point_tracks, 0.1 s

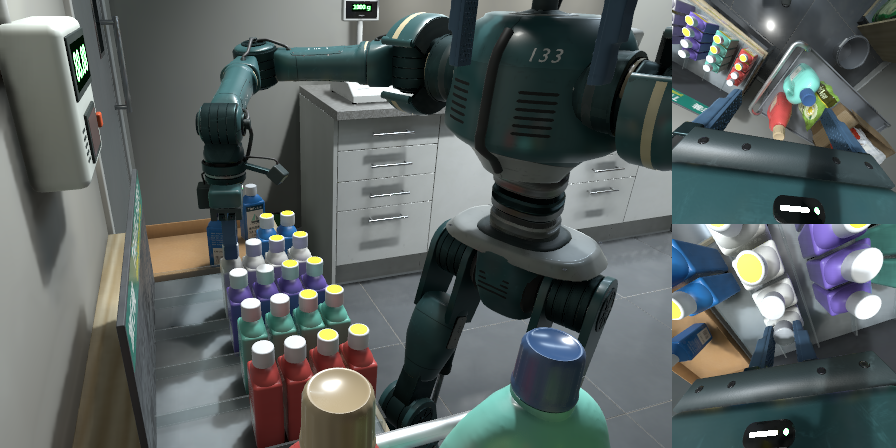R -175 39 850, -2 91 42, 15 42 -90, 26. L 151 -132 405, -2 91 42, 67 32 -67, 110. Base. Camera 529, 1 -91 -42
0: (225.0, 178.4, 0.800)
1: (230.9, 240.1, 0.871)
2: (229.8, 252.5, 0.830)
10: (553.7, -122.1, 0.354)
11: (608.1, 67.1, 0.361)
12: (456.1, 49.8, 0.448)
base: (0.000, 0.000, 0.000)

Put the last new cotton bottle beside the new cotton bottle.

0: (225.1, 179.0, 0.800)
1: (231.1, 238.5, 0.878)
2: (229.8, 255.2, 0.823)
10: (553.5, -122.3, 0.354)
11: (607.9, 67.0, 0.361)
12: (455.9, 49.8, 0.448)
